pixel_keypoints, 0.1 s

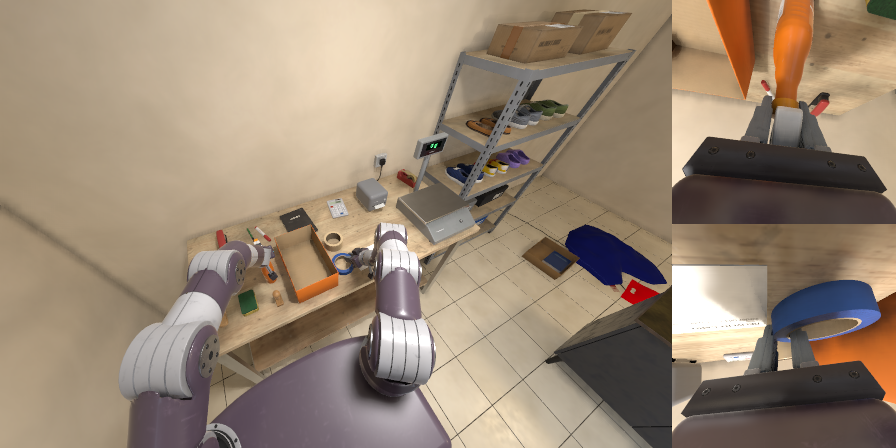R 64 164 1110, -50 10 86, -72 51 -47, 21. L -312 131 939, -29 12 95, -89 33 -31, 32. Camera 955, 0 -67 -74

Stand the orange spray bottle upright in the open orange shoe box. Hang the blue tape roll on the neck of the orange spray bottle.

R526548496514545491511548501 L423545494420546498429541493
